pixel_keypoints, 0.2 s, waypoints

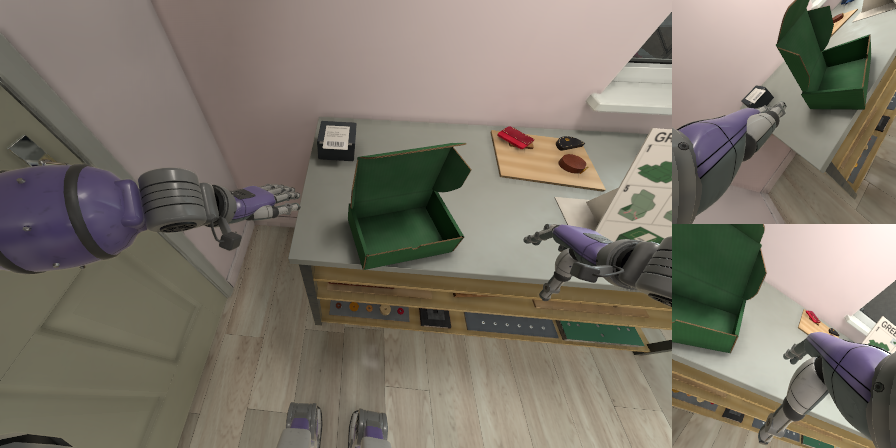R 392 79 493, 0 57 82, 23 -80 55, 96, tips 16 -13 123, 23 106 124, 7 106 126, -10 41 66. L -145 14 539, 0 57 82, -51 71 -49, 30, tips 55 -104 74, 26 -143 97, 4 -153 102, -18 -145 97. Base. Head 5 55. Camera 1383, 0 -57 -82

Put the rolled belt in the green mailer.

R775524475721615483716535478t500501500i500500500m500500500r500500500 L416451500424519503437498497t500500500i500500500m500501501r500500501 B500500500 E499500
